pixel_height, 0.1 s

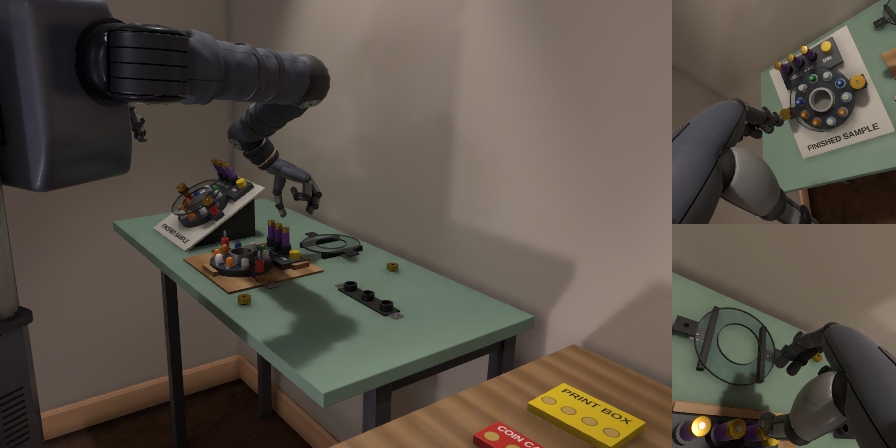R -90 403 1454, 9 100 1, 96 -9 27, 48, tips 15 15 125, 24 78 126, 6 78 125, -10 40 66, -21 39 59. L -518 252 1527, 0 100 1, -66 1 -75, 96, tips 15 12 123, 21 -106 124, 4 -106 125, -13 -107 122, -28 -104 102. Base. Camera 526, 0 29 96, 100 -1 0

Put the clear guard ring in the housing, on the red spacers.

R307215099499483504500t500498500i500499500m501500500r500500500l500500500 L120139273 B500500500
